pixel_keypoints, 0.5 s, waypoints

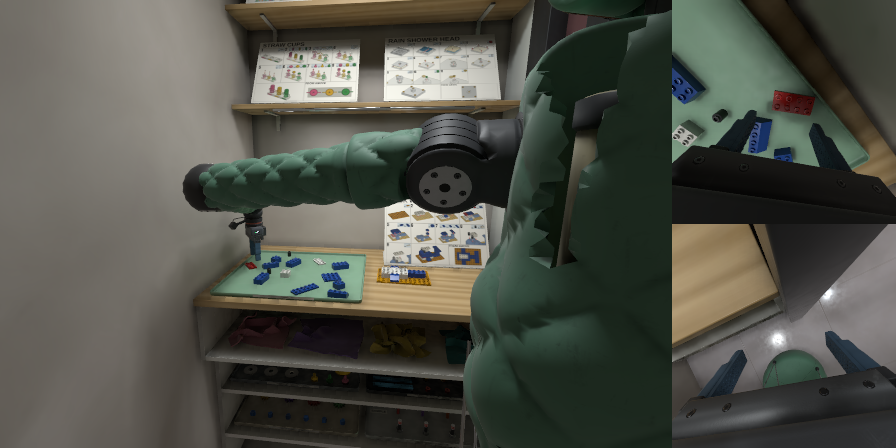R 585 264 860, 11 85 52, 95 7 -32, 110. L -324 123 1338, 0 98 22, -45 -19 87, 74. Base. Camera 472, 0 -98 -22

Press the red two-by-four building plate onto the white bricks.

R736600500 L413501502411540501419548503 B500500500
